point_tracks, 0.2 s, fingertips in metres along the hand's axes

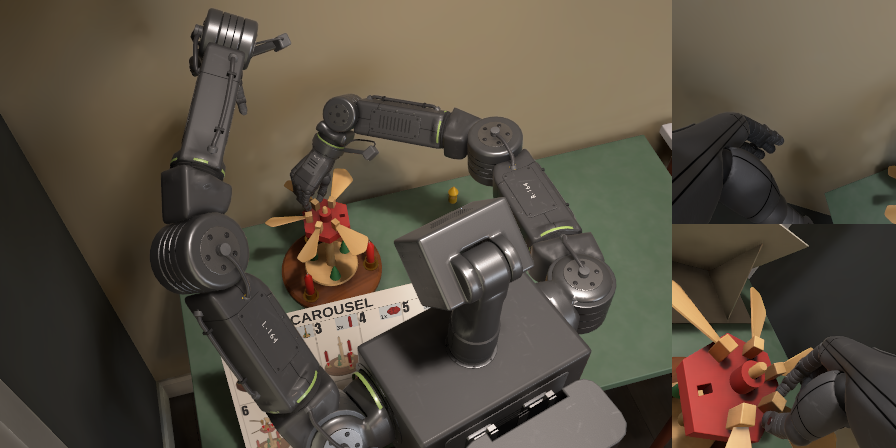R -44 -44 1556, -1 58 81, -71 57 -42, 8, tips 13 25 104, 13 54 105, 5 36 60, -9 34 54, -18 33 49. L -168 -212 1226, 6 59 80, 48 69 -54, 81, tips 13 10 103, 18 -89 104, 3 -90 105, -11 -90 102, -24 -88 86. Base. Camera 1439, -6 -59 -80
0: (312.0, 162.5, 1.458)
1: (317.8, 197.4, 1.561)
2: (307.9, 205.1, 1.550)
3 thumb: (0.013, 0.025, 0.104)
4 index: (0.013, 0.054, 0.105)
5 middle: (0.005, 0.036, 0.060)
6 ring: (-0.009, 0.034, 0.054)
7 little: (-0.018, 0.033, 0.049)
10: (214.5, 28.0, 1.130)
11: (241.9, 107.8, 1.199)
12: (216.0, 69.9, 1.253)
13 thumb: (0.013, 0.010, 0.103)
14 index: (0.018, -0.089, 0.104)
15 middle: (0.003, -0.090, 0.105)
16 ring: (-0.011, -0.090, 0.102)
17 little: (-0.024, -0.088, 0.086)
base: (0.000, 0.000, 0.000)

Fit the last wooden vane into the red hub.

0: (311.6, 160.2, 1.453)
1: (317.4, 195.3, 1.557)
2: (307.4, 203.1, 1.545)
5 middle: (0.005, 0.036, 0.061)
6 ring: (-0.009, 0.035, 0.055)
7 little: (-0.017, 0.033, 0.050)
10: (214.4, 28.1, 1.130)
11: (241.9, 107.9, 1.199)
12: (215.9, 69.9, 1.254)
